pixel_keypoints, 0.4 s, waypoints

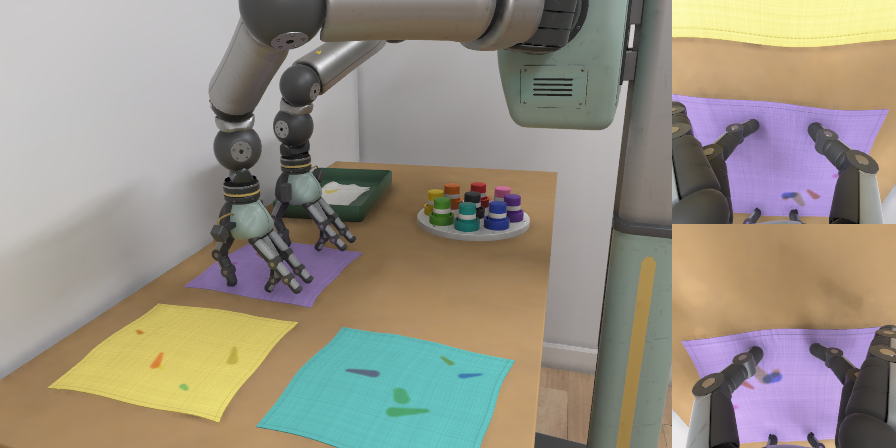R -70 35 1210, 4 94 33, 92 9 -38, 54, tips 0 -34 145, 23 100 131, 0 38 147, -23 100 131. L -149 97 1036, 4 94 33, -92 -10 39, 56, tips 0 38 145, 23 -102 129, 0 -37 147, -23 -100 131. Base. Camera 443, -4 -94 -33

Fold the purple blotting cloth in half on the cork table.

R461441501450523500479529502t500508500i500502498m500499501r500502497 L408486500406583492422587508t500481496i500509508m500526495r500509507 B500499500
